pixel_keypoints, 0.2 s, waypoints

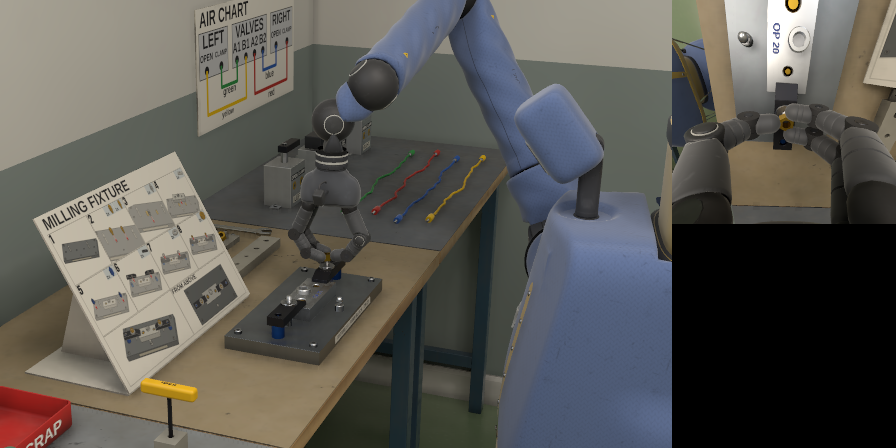R -14 66 1901, -4 95 32, -94 -14 31, 4, tips 0 -16 159, 15 11 160, -15 11 160. Base. Camera 766, 2 -94 -33

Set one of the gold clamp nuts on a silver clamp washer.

R494462500495555500486553500t500503499i500498499m500497498 B500500500
